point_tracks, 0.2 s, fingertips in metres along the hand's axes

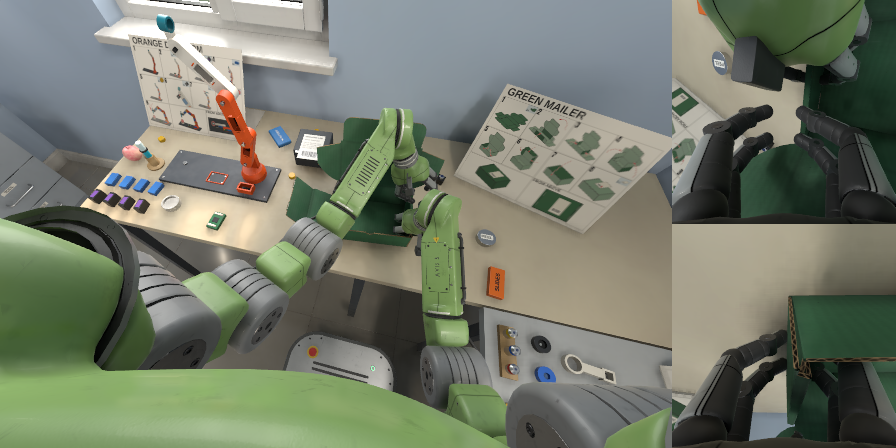R 226 10 796, 4 15 99, -99 -10 6, 5, tips 19 -2 144, 18 20 143, -18 19 145, -18 -2 144. L 238 -87 749, 45 46 76, -88 11 46, 25, tips 18 20 146, 18 -20 147, -18 -20 147, -18 20 146. Base. Camera 726, 0 -49 -87
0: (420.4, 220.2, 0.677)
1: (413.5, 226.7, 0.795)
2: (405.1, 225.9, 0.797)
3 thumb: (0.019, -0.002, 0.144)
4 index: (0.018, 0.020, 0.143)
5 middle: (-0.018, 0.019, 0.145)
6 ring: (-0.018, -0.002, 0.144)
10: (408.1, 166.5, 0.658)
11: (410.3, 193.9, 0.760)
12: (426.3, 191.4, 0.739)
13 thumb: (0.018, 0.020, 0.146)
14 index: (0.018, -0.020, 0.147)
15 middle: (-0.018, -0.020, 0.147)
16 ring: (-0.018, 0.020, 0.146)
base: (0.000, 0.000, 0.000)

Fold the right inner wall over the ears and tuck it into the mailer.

0: (419.7, 220.9, 0.681)
1: (412.1, 227.5, 0.799)
2: (405.5, 226.8, 0.800)
3 thumb: (0.019, 0.002, 0.143)
4 index: (0.018, 0.012, 0.141)
5 middle: (-0.018, 0.011, 0.143)
6 ring: (-0.018, 0.005, 0.141)
10: (407.0, 168.8, 0.667)
11: (409.2, 195.7, 0.768)
12: (425.1, 193.2, 0.748)
15 middle: (-0.018, -0.021, 0.146)
16 ring: (-0.018, 0.021, 0.147)
